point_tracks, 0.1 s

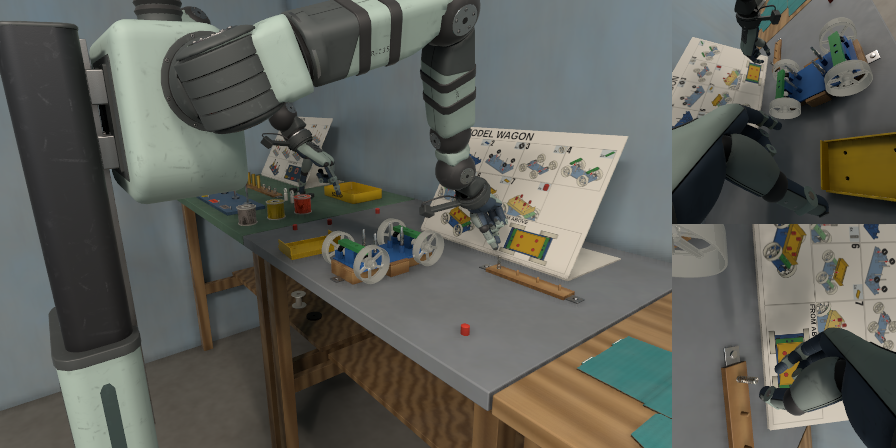R 322 35 915, 42 90 11, 46 -32 83, 10, tips 12 23 105, 13 55 105, 5 37 63, -9 34 55. L -39 -82 1096, 4 96 28, -91 -8 40, 61, tips 12 10 103, 13 -89 104, 6 -37 63, -8 -34 56. Base. Camera 374, -4 -96 -28
0: (471.1, 186.5, 0.901)
1: (493.0, 242.9, 0.902)
2: (495.5, 237.7, 0.927)
3: (0.012, 0.023, 0.105)
4: (0.013, 0.055, 0.105)
5: (0.005, 0.037, 0.063)
6: (-0.009, 0.034, 0.055)
10: (316.4, 139.4, 1.063)
11: (304.2, 188.5, 1.113)
12: (334.0, 190.2, 1.080)
13: (0.012, 0.010, 0.103)
14: (0.013, -0.089, 0.104)
15: (0.006, -0.037, 0.063)
16: (-0.008, -0.034, 0.056)
base: (0.000, 0.000, 0.000)

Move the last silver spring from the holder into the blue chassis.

0: (475.9, 192.6, 0.901)
1: (497.7, 249.0, 0.902)
2: (500.1, 243.6, 0.928)
4: (0.012, 0.055, 0.105)
10: (316.3, 139.4, 1.063)
11: (304.2, 188.5, 1.113)
12: (333.8, 190.2, 1.080)
14: (0.013, -0.088, 0.104)
15: (0.006, -0.037, 0.062)
